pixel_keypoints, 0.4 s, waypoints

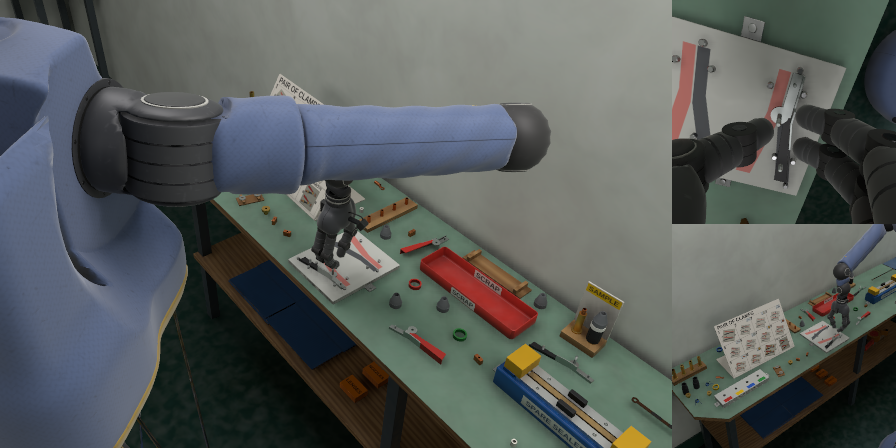R 0 79 1605, -3 76 65, -64 49 -59, 17, tips 0 -20 177, 15 19 178, -15 19 178. Base. Camera 1163, 2 -78 -63

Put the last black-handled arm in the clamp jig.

R563516457565563461554577458t500500501i500500500m500500501 B500500500
